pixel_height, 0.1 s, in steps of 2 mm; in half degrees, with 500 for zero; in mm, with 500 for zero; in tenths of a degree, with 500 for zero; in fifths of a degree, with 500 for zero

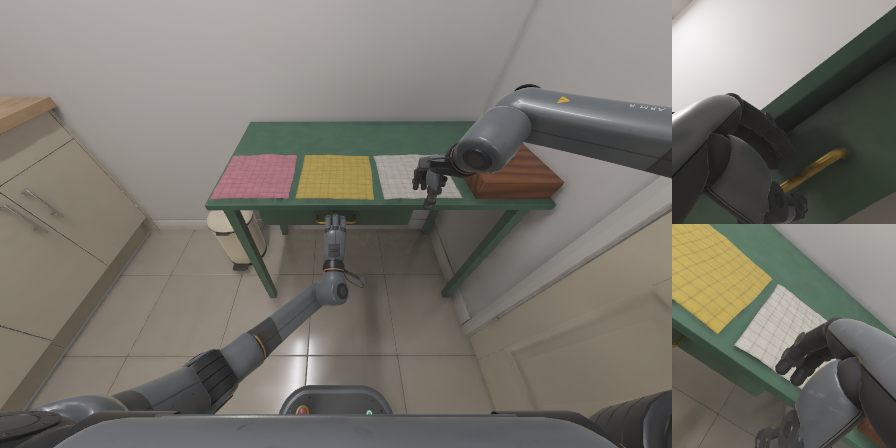R 218 369 422, -1 100 0, 0 0 100, 54, tips 17 11 123, 27 82 125, 6 82 124, -13 41 66. L 11 569 491, 1 32 95, 1 95 -32, 34, tips 17 -21 123, 26 -72 125, 6 -72 124, -15 -73 121. Base. Head 0 49. Camera 1285, 0 75 66, 100 0 0

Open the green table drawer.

R423193458500500500501t500500500i500500500m500500500r500500500 L338224357500500500501t500500500i500499500m500500500r500500500 B500500500 E500500
